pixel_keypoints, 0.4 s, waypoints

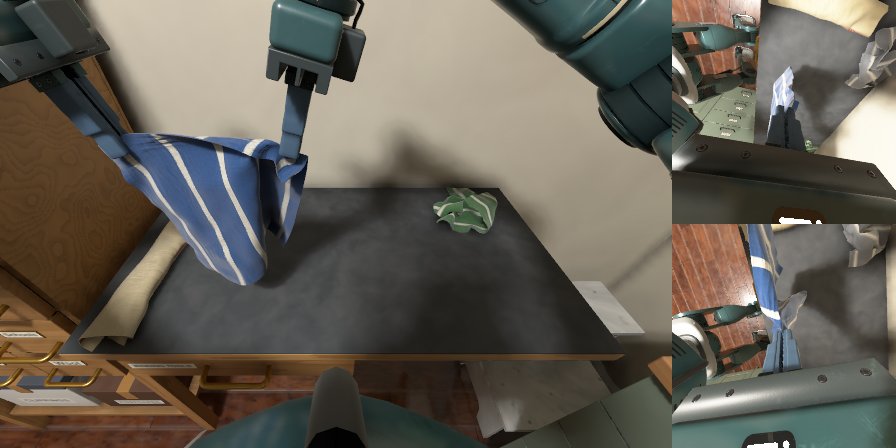R -48 -87 292, -26 72 65, 1 -67 74, 2. L -235 -87 293, 27 71 65, 0 -67 74, 2. Base. Head 0 42. Camera 1289, 0 -74 -67

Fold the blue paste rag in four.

R474174501451389492454373504 L157171489283372499268387486
